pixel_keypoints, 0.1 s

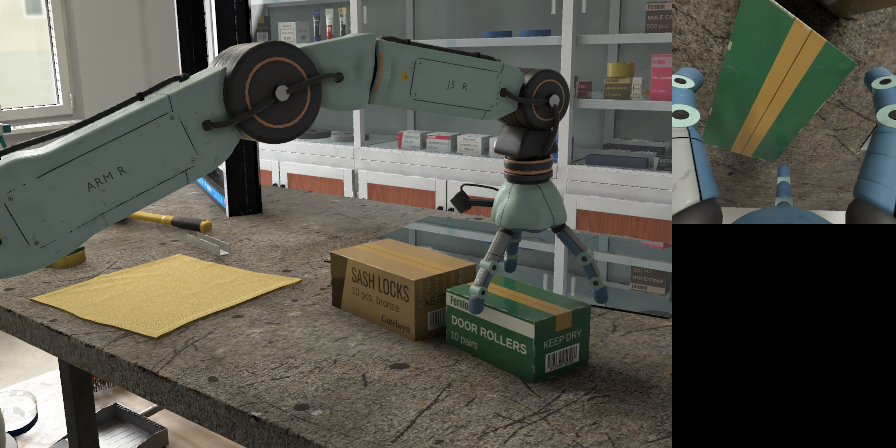R 253 86 1018, 7 96 27, 84 -20 50, 142, tips 0 -91 142, 79 45 141, -79 45 141. Camera 414, -3 -97 -23

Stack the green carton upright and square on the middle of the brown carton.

R689482503643637503731589503t500511505i491495505m509495505
